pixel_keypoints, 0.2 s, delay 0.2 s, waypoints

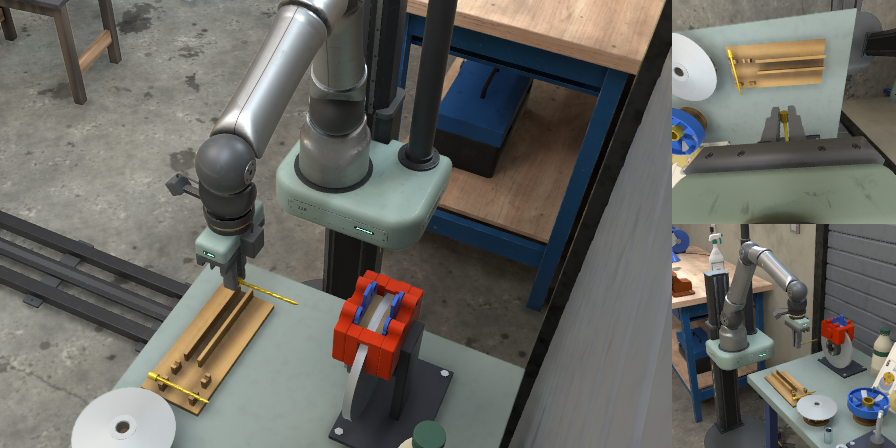R -150 78 1176, -4 69 72, 42 -64 64, 11. Camera 1096, 4 -69 -72

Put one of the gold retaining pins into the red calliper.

R440451478437547483443534477
